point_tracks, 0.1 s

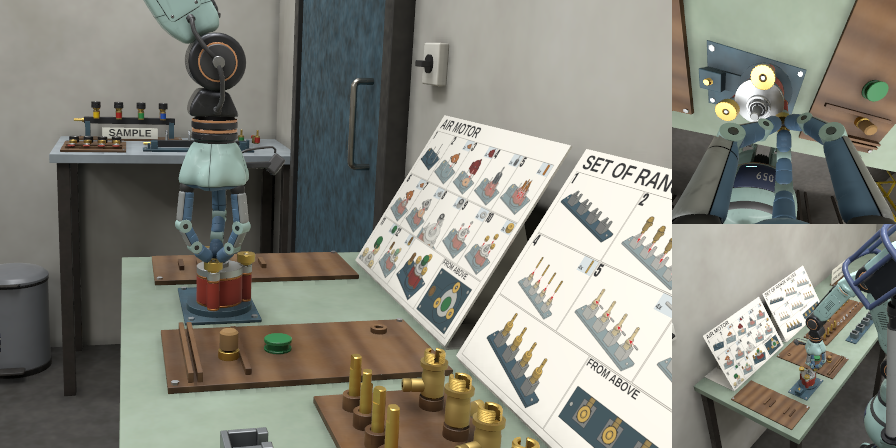R -164 36 1075, -4 98 21, 0 22 -98, 7, tips 0 -12 146, 11 3 146, -9 6 146. Base. Camera 364, 4 -98 -22
0: (213.6, 161.8, 1.049)
1: (214.9, 247.4, 1.089)
2: (211.9, 252.5, 1.062)
3: (0.000, -0.012, 0.146)
4: (0.011, 0.003, 0.146)
5: (-0.009, 0.006, 0.146)
base: (0.000, 0.000, 0.000)

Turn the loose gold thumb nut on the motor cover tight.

0: (212.4, 165.6, 1.050)
1: (219.1, 250.9, 1.091)
2: (203.8, 256.0, 1.062)
4: (0.011, 0.011, 0.148)
5: (-0.016, 0.004, 0.148)
